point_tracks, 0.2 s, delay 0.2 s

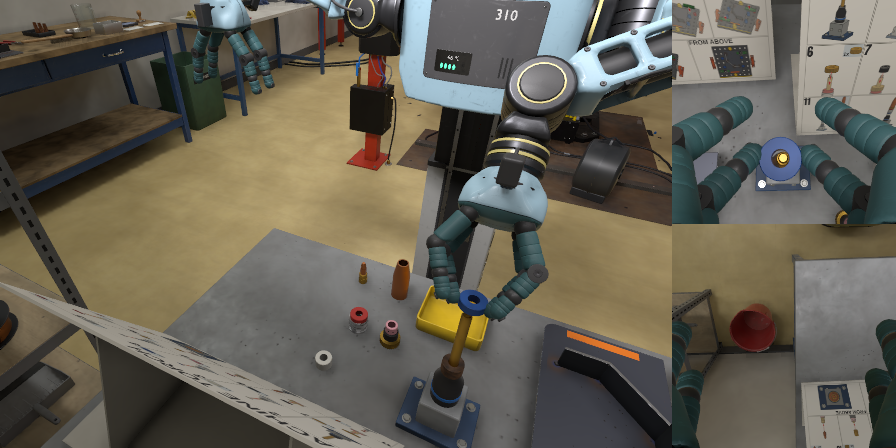R -185 -261 707, 1 81 59, 88 28 -39, 112, tips 19 -66 131, 19 66 131, -19 66 131, -19 -66 131. L 139 74 403, -34 94 -8, -88 -28 39, 38, tips 18 27 131, 19 -27 131, -19 -22 133, -19 19 132. Base. Camera 554, 0 -81 -59
0: (220.0, 0.9, 0.636)
1: (204.4, 72.4, 0.732)
2: (261.6, 82.5, 0.681)
3: (0.019, -0.066, 0.131)
4: (0.019, 0.066, 0.131)
5: (-0.019, 0.066, 0.131)
6: (-0.019, -0.066, 0.131)
10: (506.5, 186.1, 0.413)
11: (442.9, 285.6, 0.415)
12: (500.4, 305.7, 0.392)
13: (0.018, 0.027, 0.131)
14: (0.019, -0.027, 0.131)
15: (-0.019, -0.022, 0.133)
16: (-0.019, 0.019, 0.132)
base: (0.000, 0.000, 0.000)

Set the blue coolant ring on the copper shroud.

0: (220.3, 0.8, 0.636)
1: (204.6, 72.4, 0.732)
2: (261.8, 82.3, 0.681)
10: (505.7, 167.2, 0.433)
11: (445.0, 262.1, 0.435)
12: (499.8, 280.0, 0.412)
15: (-0.019, -0.016, 0.132)
16: (-0.019, 0.011, 0.129)
base: (0.000, 0.000, -0.001)
